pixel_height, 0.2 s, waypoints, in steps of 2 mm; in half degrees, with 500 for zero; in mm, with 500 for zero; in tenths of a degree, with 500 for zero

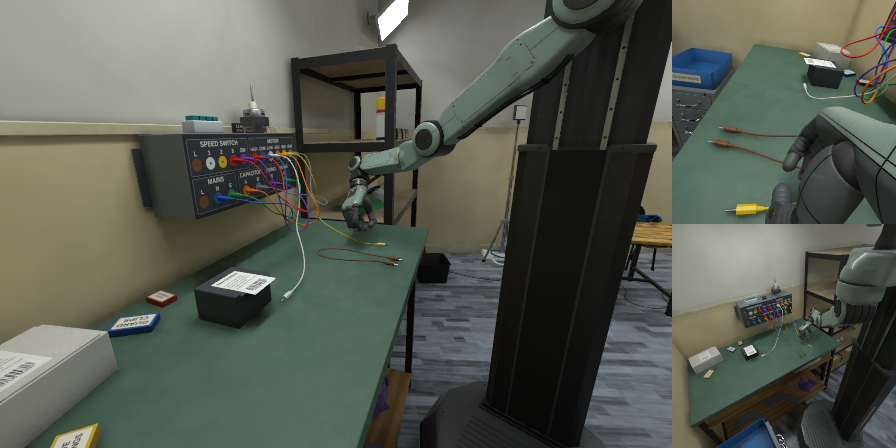R 101 314 990, 34 90 -28, -63 0 -78, 8, tips 22 37 129, 24 76 131, 8 52 89, -13 48 79. Base. Camera 1173, -1 28 96, 100 3 0

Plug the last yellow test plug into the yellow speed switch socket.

R367229430500500500501t500500500i500499499m500500500r500500500 B500500500
